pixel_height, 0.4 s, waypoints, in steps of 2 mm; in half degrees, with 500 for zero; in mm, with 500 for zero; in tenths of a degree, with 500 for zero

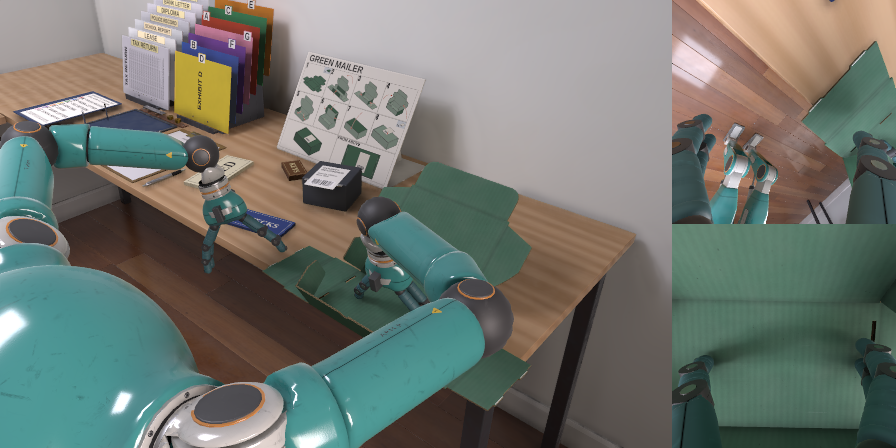R 108 715 887, 17 97 18, 77 -1 -64, 126, tips 0 -85 140, 12 83 141, -12 85 140. L -194 694 1041, 31 94 -14, 95 -32 -6, 126, tips 0 84 141, 12 -83 141, -12 -82 141. Base. Camera 1487, 0 51 86, 100 0 0

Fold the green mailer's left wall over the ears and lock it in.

R394314382499500500500t500501501i500499500m500498501 L225279362476502466500t500500500i500500499m500500500 B500500500
